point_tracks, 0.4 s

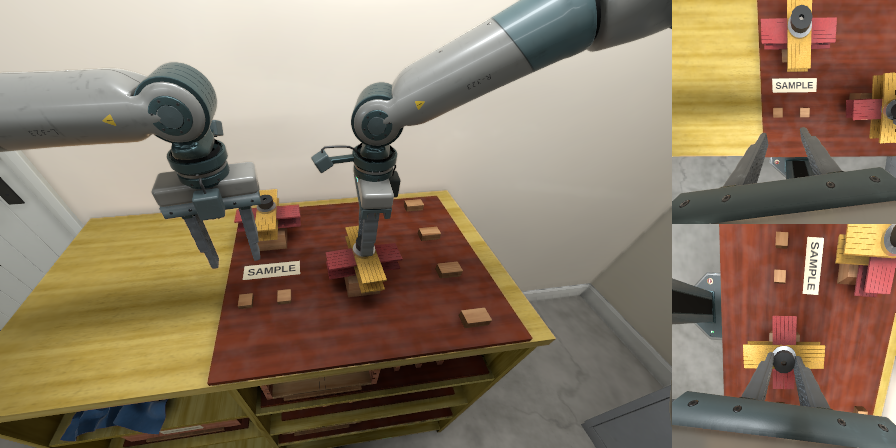R 60 36 563, 0 74 68, -5 -67 74, 36. L -178 55 484, -1 74 68, 96 -17 20, 59. Base. Camera 558, 0 -74 -67
0: (369.4, 193.3, 0.482)
1: (366.2, 251.1, 0.542)
2: (362.8, 231.2, 0.584)
10: (214.2, 200.2, 0.403)
11: (257.1, 249.9, 0.492)
12: (210.2, 258.7, 0.476)
base: (0.000, 0.000, 0.000)

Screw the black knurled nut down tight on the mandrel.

0: (369.2, 192.3, 0.480)
1: (374.8, 251.4, 0.539)
2: (354.5, 229.7, 0.584)
10: (214.1, 200.3, 0.403)
11: (257.0, 249.9, 0.492)
12: (210.2, 258.8, 0.476)
